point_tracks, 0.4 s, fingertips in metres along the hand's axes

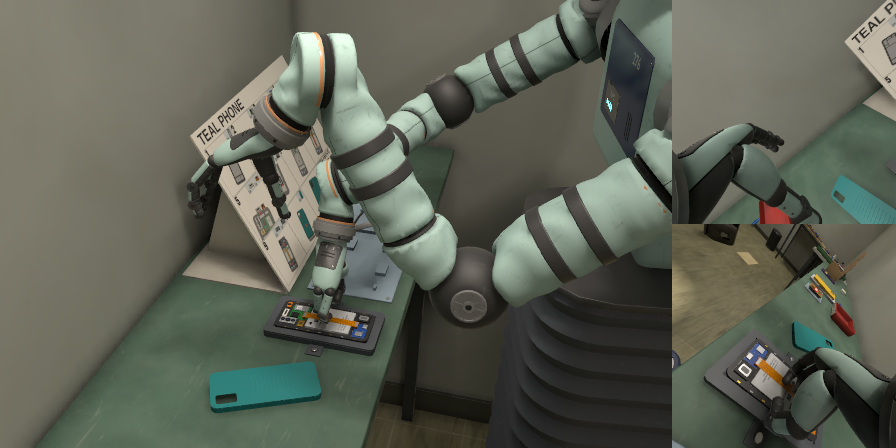R -5 133 1094, 5 78 63, -37 60 -71, 12, tips 14 23 90, 14 58 95, 5 37 62. L -111 -18 837, -1 86 51, 99 7 -9, 81, tips 13 10 103, 18 -89 104, 3 -90 105. Base. Camera 695, 1 -86 -51
0: (327.6, 250.8, 1.018)
1: (335.4, 302.2, 1.105)
2: (327.8, 316.2, 1.083)
3 thumb: (0.014, 0.023, 0.090)
4 index: (0.014, 0.058, 0.095)
5 middle: (0.005, 0.037, 0.062)
10: (235.1, 112.1, 0.776)
11: (283.3, 210.3, 0.832)
12: (199.9, 204.8, 0.841)
13 thumb: (0.013, 0.010, 0.103)
14 index: (0.018, -0.089, 0.104)
15 middle: (0.003, -0.090, 0.105)
base: (0.000, 0.000, 0.000)

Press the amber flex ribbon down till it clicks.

0: (341.6, 215.8, 1.065)
1: (352.4, 268.0, 1.151)
2: (338.1, 281.9, 1.126)
3 thumb: (0.013, 0.018, 0.090)
4 index: (0.014, 0.062, 0.092)
5 middle: (0.005, 0.037, 0.061)
10: (235.0, 112.3, 0.775)
11: (283.3, 210.6, 0.831)
12: (199.9, 205.1, 0.841)
